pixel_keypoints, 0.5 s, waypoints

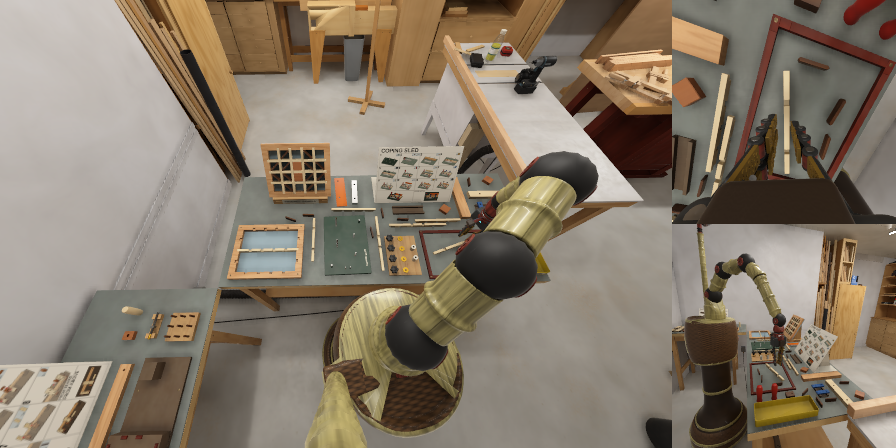R 613 55 1052, 0 50 87, 37 80 -47, 21. Base. Camera 1886, 0 -50 -87

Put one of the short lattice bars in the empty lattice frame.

R645499510628512509633523509 B500500500
